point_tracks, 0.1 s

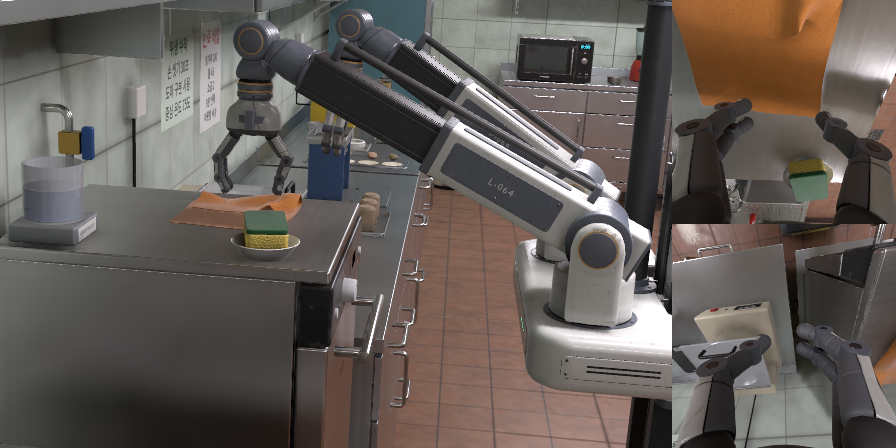R -3 -160 2115, -16 95 27, -20 24 -95, 28, tips 0 -23 146, 12 22 147, -12 22 147. L -144 -67 1773, -5 97 25, 99 9 -12, 70, tips 0 44 145, 12 -43 147, -12 -43 147. Camera 1632, 4 -97 -25
0: (343.2, 86.3, 2.083)
1: (335.9, 142.4, 2.138)
2: (331.1, 146.2, 2.092)
3: (0.000, -0.023, 0.146)
4: (0.012, 0.022, 0.147)
5: (-0.012, 0.022, 0.147)
10: (253.3, 113.7, 1.744)
11: (276.8, 185.6, 1.768)
12: (225.1, 181.4, 1.779)
13: (0.000, 0.044, 0.145)
14: (0.012, -0.043, 0.147)
15: (-0.012, -0.043, 0.147)

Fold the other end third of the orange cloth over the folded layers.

0: (343.4, 86.2, 2.083)
1: (336.0, 142.3, 2.138)
2: (331.3, 146.2, 2.092)
3: (0.000, -0.024, 0.146)
4: (0.012, 0.021, 0.147)
10: (252.8, 128.5, 1.773)
11: (276.2, 199.1, 1.796)
12: (225.5, 194.7, 1.810)
13: (0.000, 0.045, 0.146)
